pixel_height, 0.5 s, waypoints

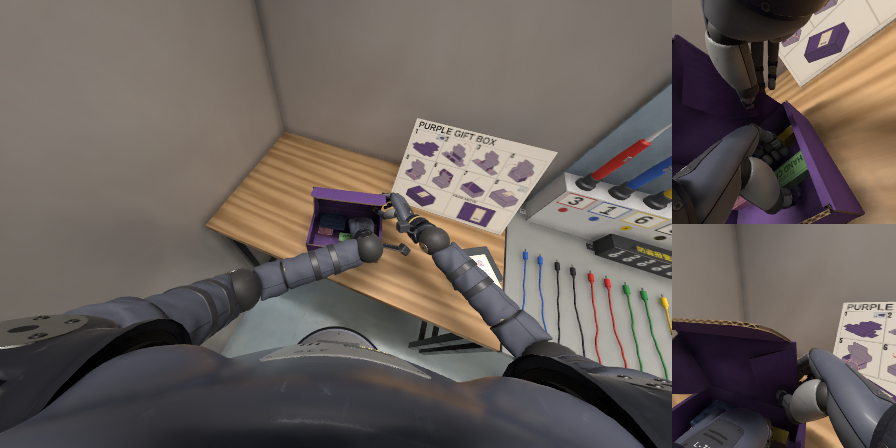R 124 594 419, -64 68 35, 12 -36 92, 0, tips 15 45 120, 22 60 125, 5 59 125, -11 58 122, -28 59 109. L 88 688 362, -10 99 12, -11 11 -99, 46, tips 15 -16 124, 21 -77 126, 4 -77 125, -12 -78 121, -28 -80 110. Base. Head 5 59. Camera 723, 0 86 52, 100 0 0

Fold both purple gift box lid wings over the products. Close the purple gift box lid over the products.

R373207128500500500500t499530481i498479491m500491496r500493497 L360237028499500500489t500495500i500507500m500505500r500505500l500503500 B500500500
